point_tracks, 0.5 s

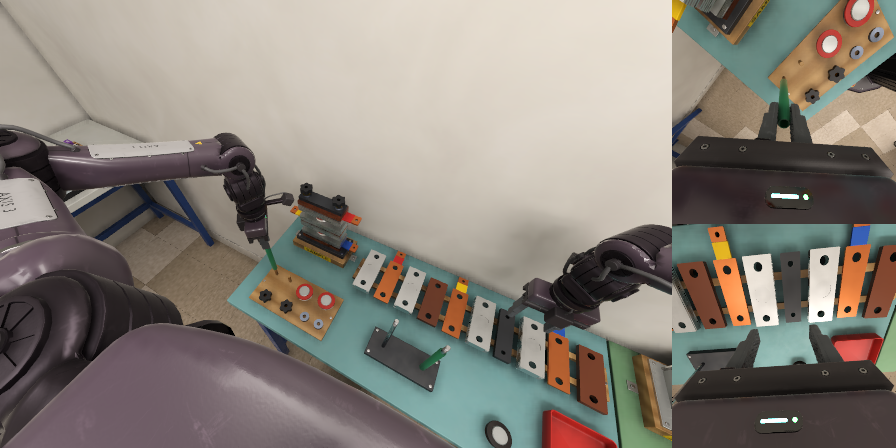R 451 220 586, 0 64 77, 88 37 -31, 65. L -199 50 711, 1 63 77, 20 76 -62, 15. Base. Camera 778, 0 -64 -77
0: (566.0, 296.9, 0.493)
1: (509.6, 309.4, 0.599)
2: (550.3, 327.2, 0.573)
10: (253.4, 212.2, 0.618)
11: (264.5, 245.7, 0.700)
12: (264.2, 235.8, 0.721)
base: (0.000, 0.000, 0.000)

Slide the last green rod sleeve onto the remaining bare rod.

10: (270.3, 205.2, 0.534)
11: (280.4, 241.8, 0.621)
12: (279.9, 235.3, 0.633)
